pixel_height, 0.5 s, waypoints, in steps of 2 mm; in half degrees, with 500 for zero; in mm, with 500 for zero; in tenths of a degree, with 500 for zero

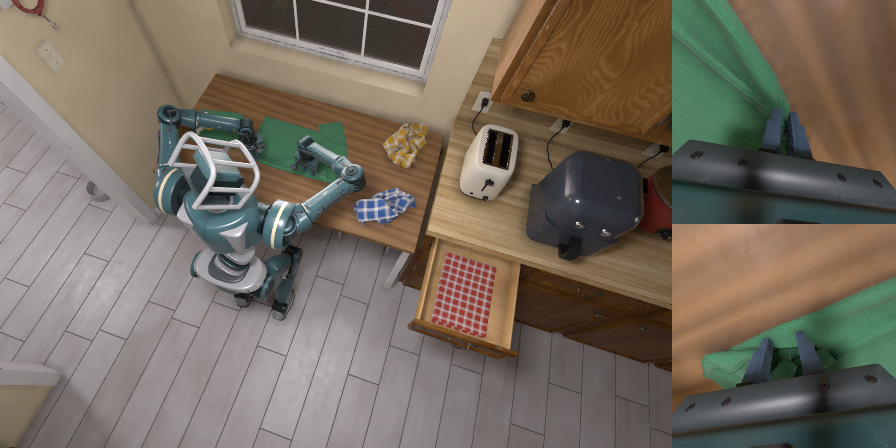R -101 1451 945, 0 100 0, -88 0 48, 33. L -364 1454 1034, 0 100 -1, -91 0 -41, 9. Base. Camera 2278, 2 91 42, 100 -2 0

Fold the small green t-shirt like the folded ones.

R308171412500500500500 L254155411500500500499 B500500500
